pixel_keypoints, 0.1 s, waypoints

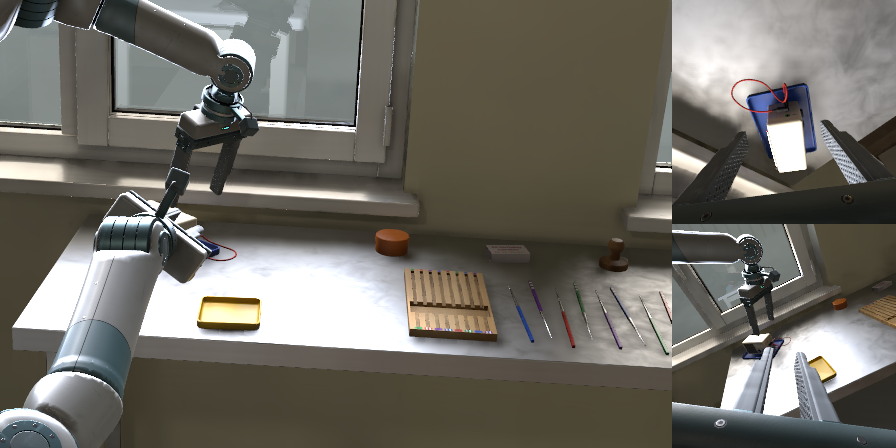R -210 2 1541, 10 -10 99, 80 60 -2, 28. L -249 -56 1970, -31 79 54, -67 22 -71, 95. Camera 786, 6 -94 -35

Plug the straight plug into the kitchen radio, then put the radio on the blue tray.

R326516501334485500361517501 L377357496335452496384433496
